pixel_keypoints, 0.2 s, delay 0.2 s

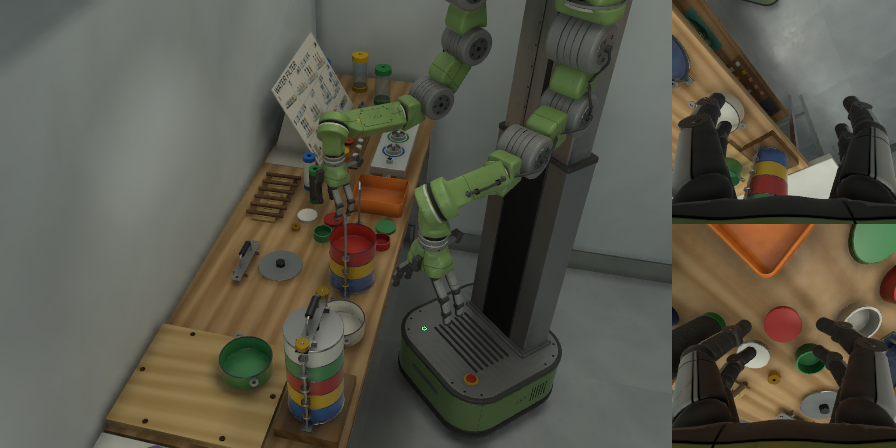R -4 -51 1908, 1 77 63, 51 54 -67, 72, tips 18 -44 147, 18 44 146, -18 44 146, -18 -43 146. L 192 152 1444, 1 77 64, 65 48 -59, 126, tips 19 74 146, 18 -74 147, -18 -74 146, -18 74 147. Base. Camera 1224, -1 -77 -63

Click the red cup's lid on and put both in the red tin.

R497434512490474510505496514t500506500i500495500m500495500r500505500 L594542500t500500500i500500500m500500500r500500500 B500500500
